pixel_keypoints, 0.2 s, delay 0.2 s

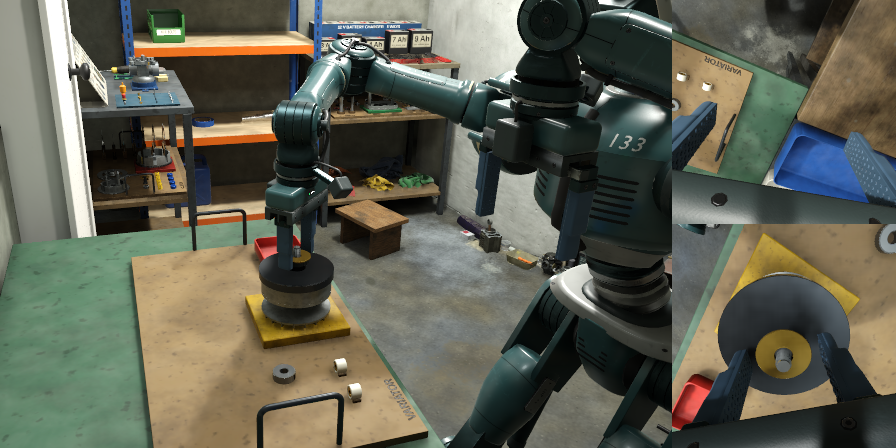R -62 45 1028, -3 91 41, -45 36 -82, 57. L 197 0 688, -4 92 40, 48 37 -79, 110. Base. Camera 599, 4 -91 -41

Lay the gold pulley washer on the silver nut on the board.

R461434500465536481455546520 L704331500 B500500500
